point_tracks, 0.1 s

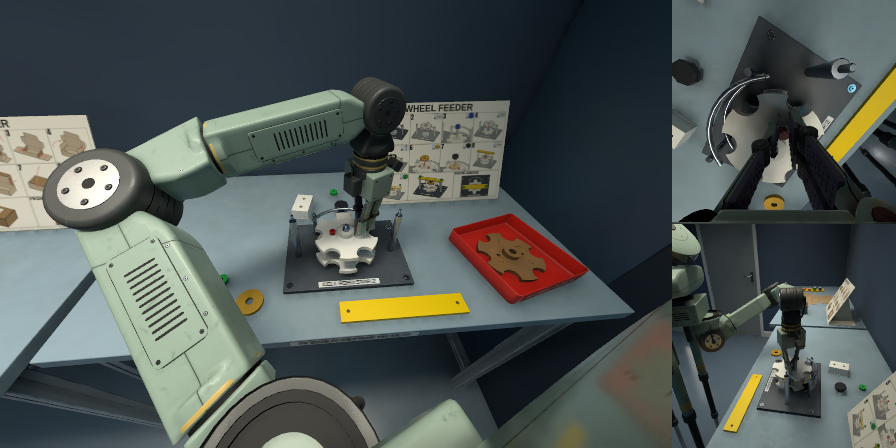R 60 -3 513, -1 73 69, 57 57 -60, 13. Base. Head -25 43. Camera 462, 0 -73 -69
0: (366.6, 176.3, 0.431)
1: (356.8, 217.9, 0.523)
2: (365.8, 226.0, 0.504)
base: (0.000, 0.000, 0.000)
head: (-0.440, 0.758)

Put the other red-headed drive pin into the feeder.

0: (366.4, 178.5, 0.434)
1: (358.3, 221.0, 0.523)
2: (363.9, 225.9, 0.511)
